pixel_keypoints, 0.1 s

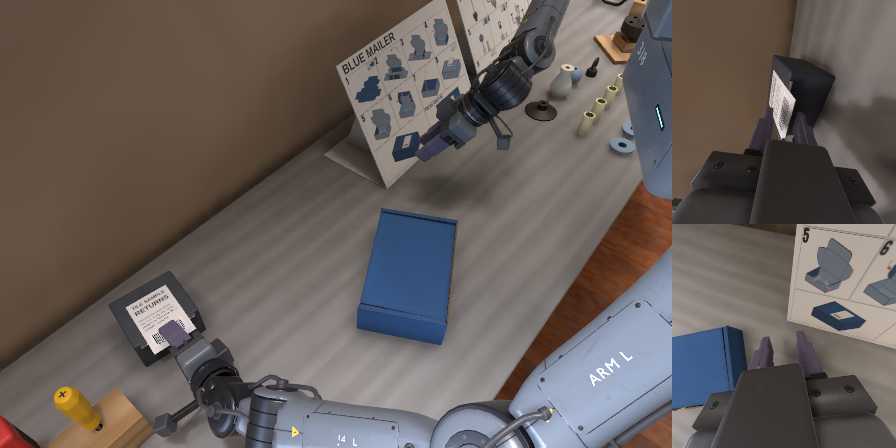R 185 -159 1052, -57 42 70, 24 -73 64, 36. L -268 188 839, -65 -32 69, 20 81 56, 31. Base. Camera 1625, -1 -66 -75

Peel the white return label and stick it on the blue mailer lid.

R631335500 L373724500341674490337662510
